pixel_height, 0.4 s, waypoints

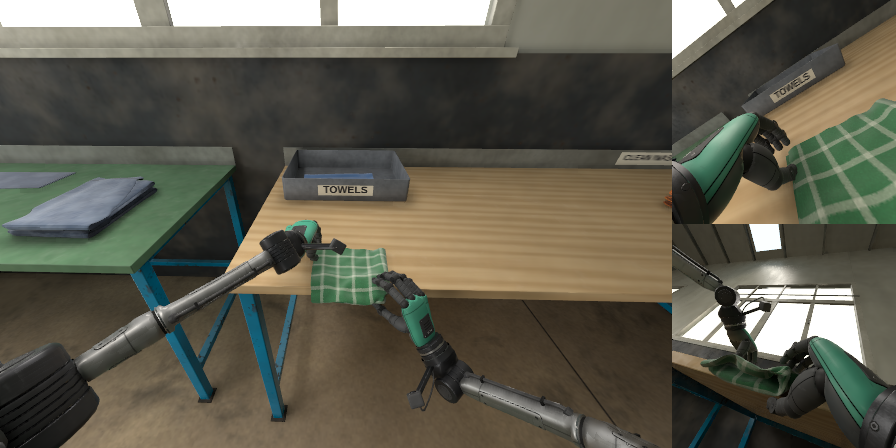R 96 448 418, -66 7 75, -1 -100 8, 55, tips 15 11 125, 21 81 126, 4 81 126, -13 81 122, -27 83 109. L -53 419 545, 16 89 42, -2 43 -90, 30, tips 15 -24 124, 21 -70 125, 4 -70 125, -12 -69 122, -27 -72 109. Base. Head 0 20. Camera 444, 0 53 85, 100 0 0

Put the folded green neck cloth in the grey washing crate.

R377291000500501500487t500505500i500491500m500491500r500492500l500493500 L315248023500499500503t500503501i500500500m500500500l500499500 B500501499 E500500
